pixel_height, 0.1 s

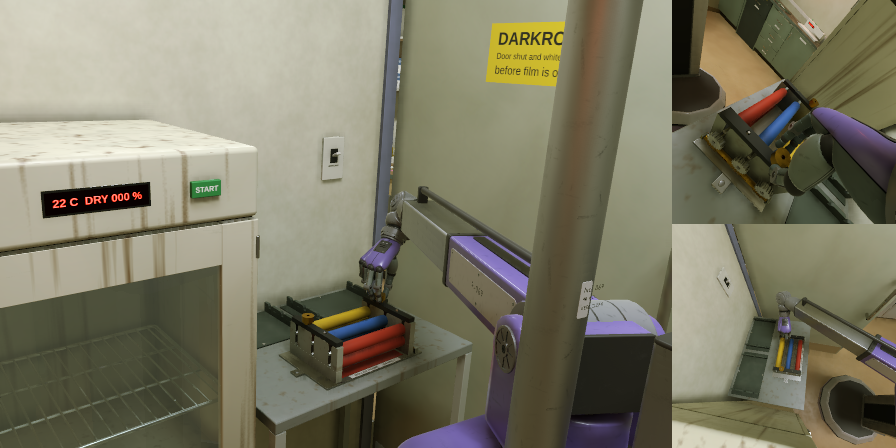R 134 538 1328, 0 100 -1, -64 -1 -77, 23, tips 15 27 122, 24 66 122, 6 65 122, -9 31 77, -18 32 69. Base. Camera 652, 1 26 96, 100 -5 0

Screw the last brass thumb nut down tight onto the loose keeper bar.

R379294113500536500480t504533485i498485496m499486494r500499497l502499496 B500500500
